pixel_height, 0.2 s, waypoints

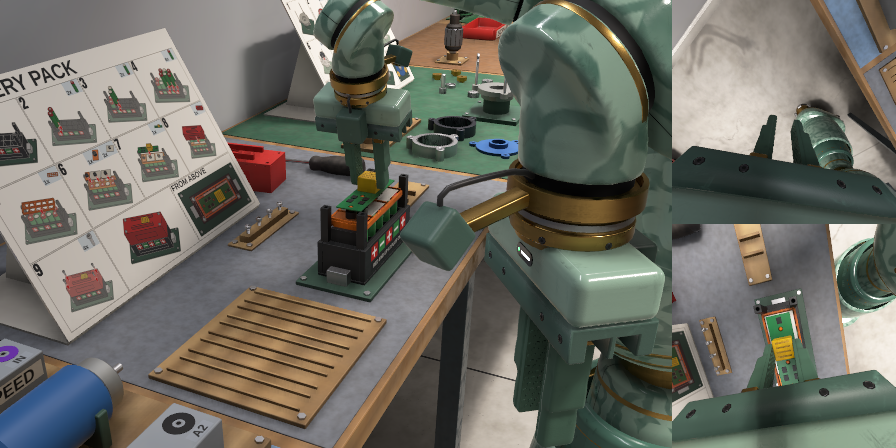R 43 356 907, 11 97 23, 91 0 -42, 25. L 124 291 360, 0 100 0, -19 0 98, 21. Base. Camera 467, 0 42 91, 100 0 0

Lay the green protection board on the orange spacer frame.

R367178107500500500493 L543407175500501500500 B500500500
